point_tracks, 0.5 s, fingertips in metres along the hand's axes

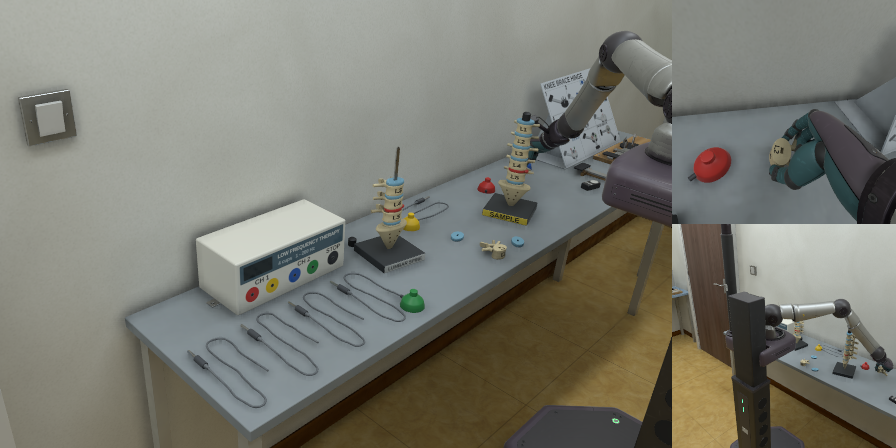R 569 -176 2045, -42 83 37, -14 -46 88, 24, tips 15 19 124, 15 71 126, 6 45 64, -10 41 57, -22 41 51. Base. Camera 817, 4 -89 -46
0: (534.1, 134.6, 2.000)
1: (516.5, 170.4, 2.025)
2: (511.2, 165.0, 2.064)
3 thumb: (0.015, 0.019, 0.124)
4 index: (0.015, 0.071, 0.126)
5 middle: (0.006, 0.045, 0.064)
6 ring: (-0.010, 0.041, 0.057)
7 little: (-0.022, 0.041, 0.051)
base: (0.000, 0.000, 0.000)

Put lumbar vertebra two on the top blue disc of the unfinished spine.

0: (532.6, 97.8, 1.927)
1: (515.3, 135.5, 1.953)
2: (510.3, 132.2, 1.978)
3 thumb: (0.016, 0.031, 0.122)
4 index: (0.017, 0.059, 0.123)
5 middle: (0.006, 0.045, 0.063)
6 ring: (-0.011, 0.042, 0.057)
7 little: (-0.022, 0.042, 0.050)
